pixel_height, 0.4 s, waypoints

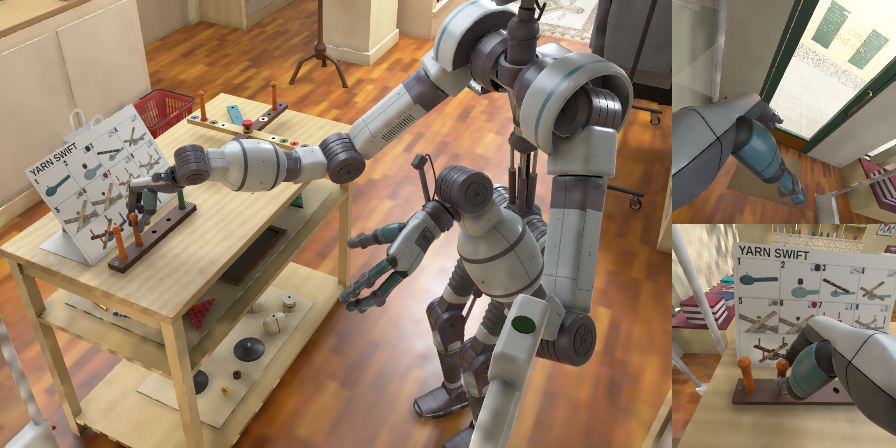R -529 1087 1426, -34 89 -31, -74 -4 68, 4, tips 22 37 154, 25 70 156, 8 54 93. L 42 799 912, -82 57 12, 8 -10 99, 119, tips 21 14 152, 30 -130 154, 6 -130 154. Base. Camera 1182, 1 61 80, 100 -1 0

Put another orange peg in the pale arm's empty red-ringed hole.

R135219103500500500496t502517495i503483493m500500494 L352268383500501500500t500500500i500500500m500500500 B500500500
